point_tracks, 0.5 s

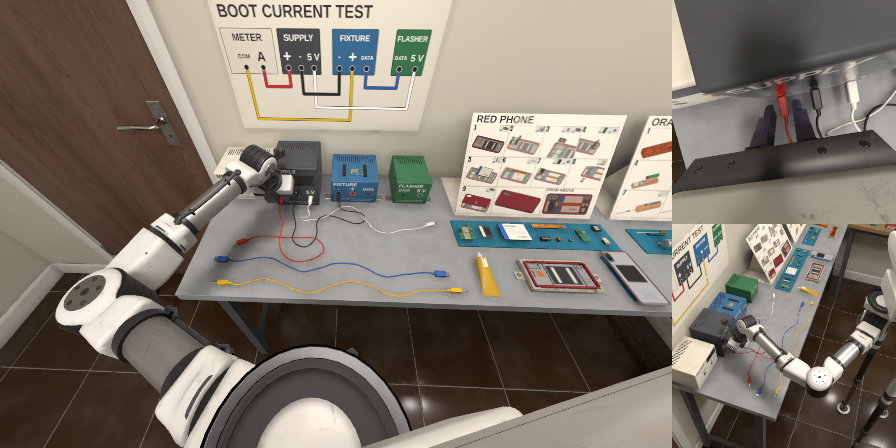R -171 -81 788, 2 26 97, 100 2 -3, 24. Camera 596, 0 -65 -76
0: (269.7, 181.1, 0.672)
1: (273.2, 197.0, 0.788)
2: (287.1, 197.3, 0.787)

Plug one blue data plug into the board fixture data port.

0: (266.3, 176.3, 0.610)
1: (264.9, 196.1, 0.722)
2: (281.7, 193.8, 0.728)
